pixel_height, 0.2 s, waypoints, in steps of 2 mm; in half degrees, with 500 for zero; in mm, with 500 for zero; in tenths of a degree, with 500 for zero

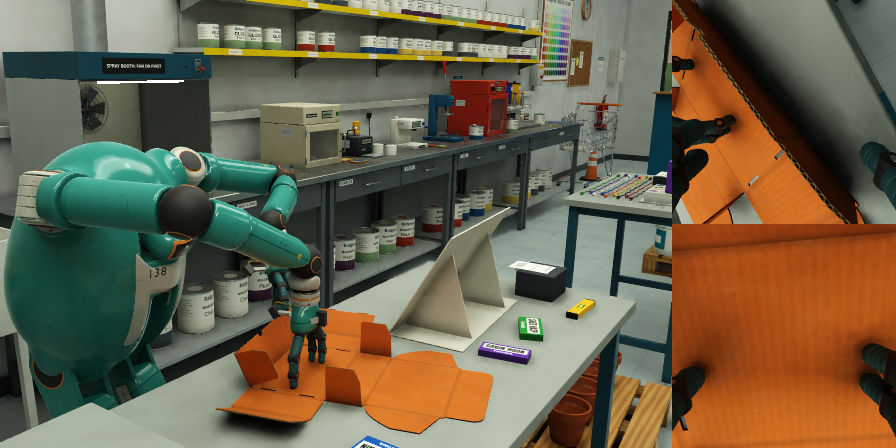R -57 621 1321, 1 100 0, 34 -1 94, 110, tips 0 -65 145, 12 62 146, -12 62 146. L -115 571 1508, 19 79 -59, -25 61 75, 109, tips 0 64 145, 12 -63 146, -12 -63 147. Base. Camera 1438, 0 23 97, 100 -1 0

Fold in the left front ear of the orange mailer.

R305373402500500500499t500503501i500503500m500502500 L294313435497500498499t500500500i500500500m500500500 B500500500
